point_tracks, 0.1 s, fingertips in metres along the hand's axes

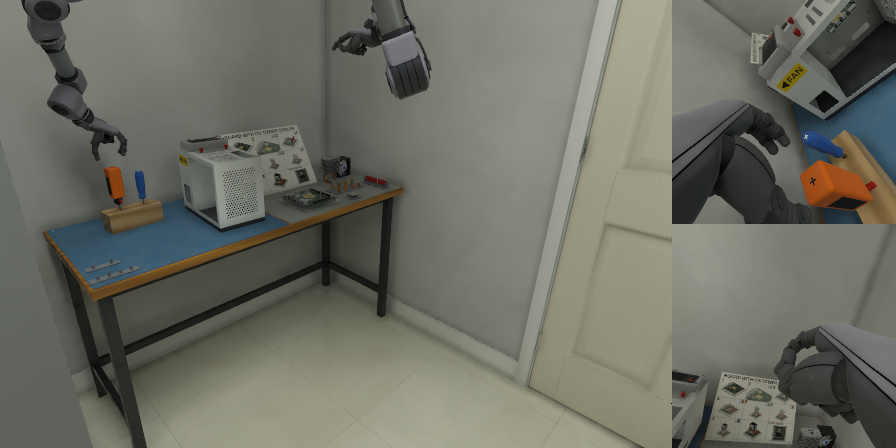R 24 -544 1366, -58 64 50, -34 -75 57, 0, tips 33 78 95, 26 110 121, 5 40 64, -11 38 58, -27 36 55. L -769 -238 1407, -20 80 56, -60 35 -72, 66, tips 14 -6 124, 24 -87 125, 5 -87 125, -11 -40 66, -27 -38 59. Base. Camera 1353, 1 -92 -38
0: (364.7, 26.2, 1.306)
1: (343.4, 59.8, 1.360)
2: (341.2, 56.6, 1.372)
3 thumb: (0.033, 0.078, 0.095)
4 index: (0.026, 0.110, 0.121)
5 middle: (0.005, 0.040, 0.064)
6 ring: (-0.011, 0.038, 0.058)
7 little: (-0.027, 0.036, 0.055)
10: (104.7, 119.8, 1.340)
11: (95.9, 156.1, 1.376)
12: (121.1, 150.2, 1.438)
13 thumb: (0.014, -0.006, 0.124)
14 index: (0.024, -0.087, 0.125)
15 middle: (0.005, -0.087, 0.125)
16 ring: (-0.011, -0.040, 0.066)
17 little: (-0.027, -0.038, 0.059)
base: (0.000, 0.000, 0.000)

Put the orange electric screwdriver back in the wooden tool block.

0: (364.6, 26.1, 1.306)
1: (343.3, 59.8, 1.360)
2: (341.2, 56.6, 1.372)
7 little: (-0.027, 0.035, 0.055)
10: (103.7, 112.8, 1.332)
11: (95.0, 149.6, 1.369)
12: (120.5, 143.8, 1.431)
13 thumb: (0.015, -0.006, 0.124)
14 index: (0.024, -0.088, 0.125)
16 ring: (-0.012, -0.040, 0.066)
